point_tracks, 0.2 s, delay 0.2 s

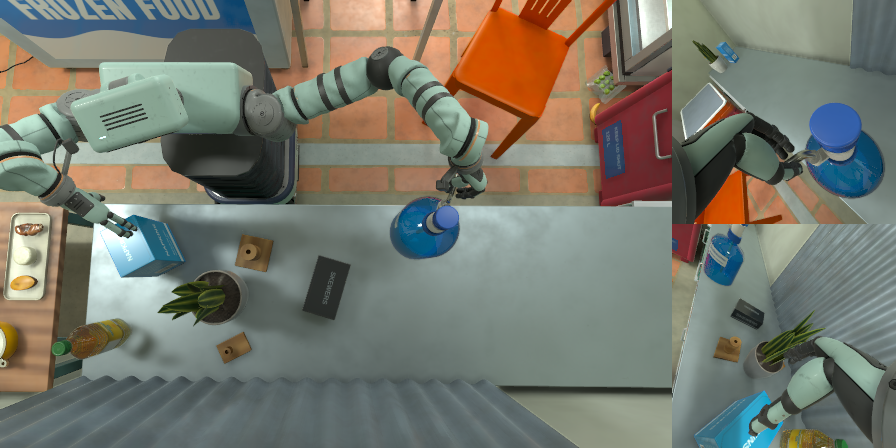R -475 -21 856, 1 11 99, 71 70 -9, 81, tips 13 -10 103, 18 89 104, 4 90 105. L 267 -73 887, -27 23 93, -94 -29 -20, 15, tips 13 -24 105, 18 -51 105, 4 -51 105. Base. Camera 1941, -1 -12 -99
0: (79.2, 204.1, 0.737)
1: (100.0, 197.0, 0.861)
2: (130.8, 229.4, 0.852)
3: (0.013, -0.010, 0.103)
4: (0.018, 0.089, 0.104)
5: (0.004, 0.090, 0.105)
10: (488.2, 171.5, 0.775)
11: (447.5, 188.2, 0.884)
12: (461.1, 192.9, 0.891)
13: (0.013, -0.024, 0.105)
14: (0.018, -0.051, 0.105)
15: (0.004, -0.051, 0.105)
base: (0.000, 0.000, 0.000)

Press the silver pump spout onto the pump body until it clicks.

0: (79.2, 204.3, 0.737)
1: (100.1, 197.1, 0.861)
2: (130.8, 229.5, 0.852)
10: (471.3, 178.1, 0.765)
11: (444.4, 188.6, 0.884)
12: (460.2, 193.4, 0.883)
13: (0.012, -0.024, 0.105)
14: (0.018, -0.054, 0.105)
15: (0.004, -0.054, 0.105)
